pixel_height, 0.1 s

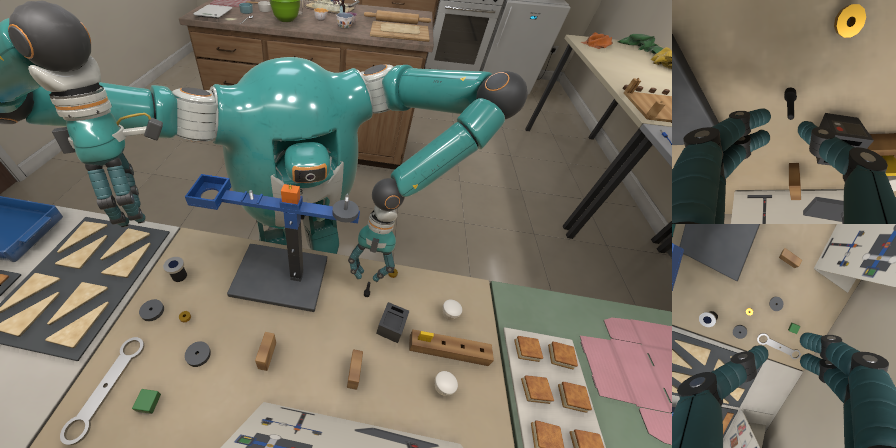R -305 376 377, 8 98 -20, 35 -21 -91, 30, tips 0 -24 145, 12 23 146, -12 23 147. L 113 715 499, -10 97 -23, 95 2 -32, 26, tips 0 22 145, 12 -21 147, -12 -21 146. Base. Camera 805, 3 73 68, 100 -4 0

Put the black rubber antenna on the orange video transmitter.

R131207428500500500501t500500500i500500500m500499500 L369276081500500500501t500500500i500500500m500500500 B500500500
